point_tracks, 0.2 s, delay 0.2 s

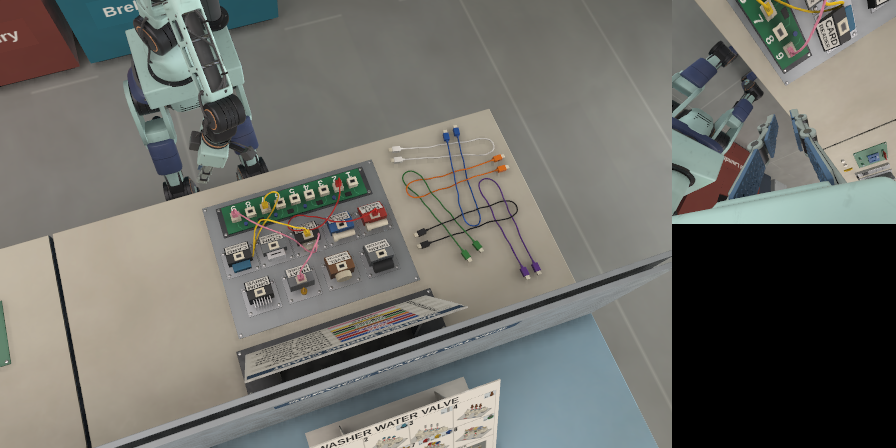R -326 -129 1483, -35 35 87, 1 93 -36, 24. Base. Camera 1550, 3 -37 -93
0: (210.4, 148.1, 1.378)
1: (202.9, 162.3, 1.491)
2: (201.6, 178.4, 1.475)
base: (0.000, 0.000, 0.000)

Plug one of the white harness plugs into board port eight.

0: (210.4, 148.1, 1.378)
1: (202.9, 162.3, 1.491)
2: (201.7, 178.4, 1.475)
base: (0.002, 0.012, 0.000)
